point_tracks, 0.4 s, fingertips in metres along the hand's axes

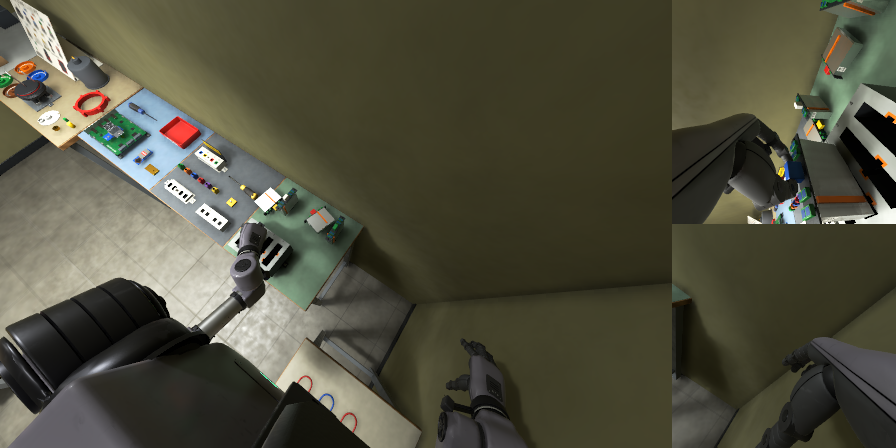R 327 373 594, 0 36 93, 57 -77 30, 96, tips 15 -12 123, 26 105 124, 5 106 125, -16 106 122, -40 102 103. L -311 35 812, -62 -10 78, -45 86 -24, 10, tips 14 -29 124, 22 -62 125, 5 -45 63, -12 -42 56, -28 -40 52. Base. Camera 1809, 0 -36 -93
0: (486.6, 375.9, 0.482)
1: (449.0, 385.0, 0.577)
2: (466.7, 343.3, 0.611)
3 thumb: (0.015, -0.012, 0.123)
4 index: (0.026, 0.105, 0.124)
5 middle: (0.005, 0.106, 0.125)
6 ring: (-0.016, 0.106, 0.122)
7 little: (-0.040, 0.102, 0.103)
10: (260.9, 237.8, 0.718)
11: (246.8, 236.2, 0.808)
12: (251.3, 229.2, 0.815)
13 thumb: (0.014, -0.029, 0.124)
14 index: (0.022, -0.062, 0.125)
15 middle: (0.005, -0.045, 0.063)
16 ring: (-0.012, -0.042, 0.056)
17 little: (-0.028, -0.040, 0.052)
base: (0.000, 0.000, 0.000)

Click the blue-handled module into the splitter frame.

0: (486.2, 375.6, 0.483)
1: (448.5, 384.7, 0.577)
2: (466.3, 343.1, 0.612)
10: (251.5, 230.3, 0.717)
11: (244.5, 232.8, 0.819)
12: (247.5, 228.1, 0.824)
13 thumb: (0.016, -0.040, 0.121)
14 index: (0.021, -0.051, 0.122)
17 little: (-0.027, -0.040, 0.052)
